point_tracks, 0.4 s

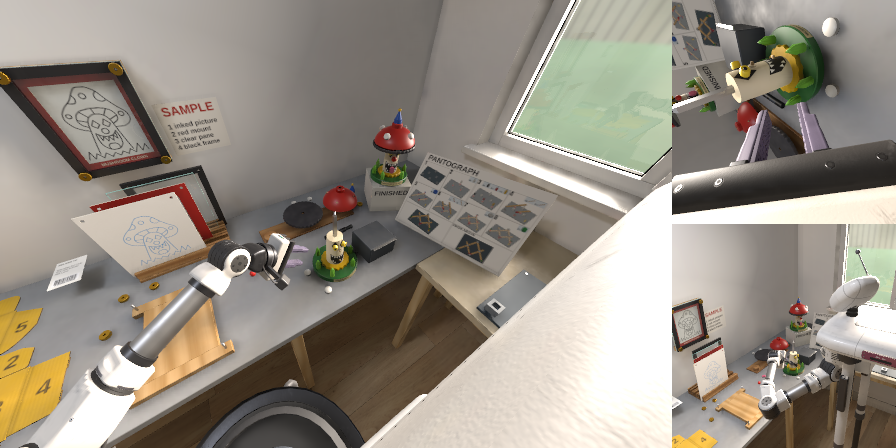R -104 94 656, 53 10 84, -40 90 15, 32. Base. Head -31 43. Camera 1415, 0 -74 -68
0: (267.6, 256.0, 0.555)
1: (303.0, 247.1, 0.652)
2: (296.2, 262.8, 0.660)
base: (0.000, 0.000, 0.000)
head: (-0.547, 0.745)

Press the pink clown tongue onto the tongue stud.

0: (250.6, 242.9, 0.592)
1: (286.5, 242.4, 0.690)
2: (281.3, 258.8, 0.683)
head: (-0.546, 0.745)
